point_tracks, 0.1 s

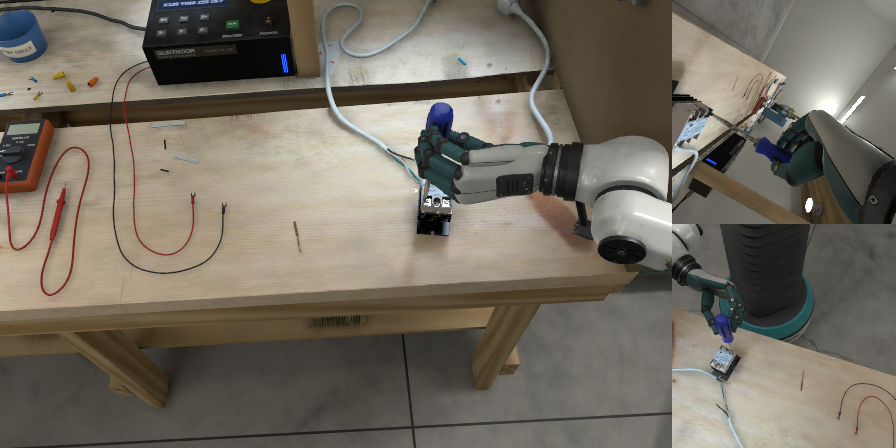R 131 -99 718, -52 -58 63, -83 53 -20, 22, tips 15 26 125, 21 63 126, 4 63 125, -13 61 121, -27 59 109. Camera 770, -6 -53 -85
0: (504.2, 197.7, 0.643)
1: (450.5, 137.5, 0.722)
2: (424.8, 153.8, 0.714)
3: (0.015, 0.026, 0.125)
4: (0.021, 0.063, 0.126)
5: (0.004, 0.063, 0.125)
6: (-0.013, 0.061, 0.121)
7: (-0.027, 0.059, 0.109)

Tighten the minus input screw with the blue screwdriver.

0: (504.8, 196.8, 0.642)
1: (446.5, 139.6, 0.720)
2: (429.8, 150.2, 0.715)
3: (0.015, 0.052, 0.116)
4: (0.021, 0.048, 0.121)
5: (0.004, 0.058, 0.123)
6: (-0.012, 0.054, 0.119)
7: (-0.027, 0.058, 0.109)
